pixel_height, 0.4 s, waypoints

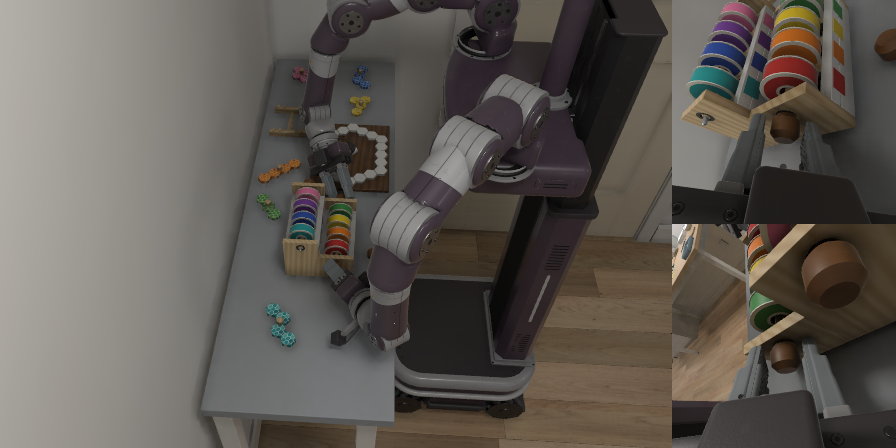R 10 1051 1014, 29 47 -84, -80 60 6, 33. L -4 1052 795, -44 31 84, 55 83 -2, 33. Base. Camera 1106, 0 75 66, 100 0 0

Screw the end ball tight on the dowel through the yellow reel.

R341196055506501574499 L334271055493501405500 B500500500
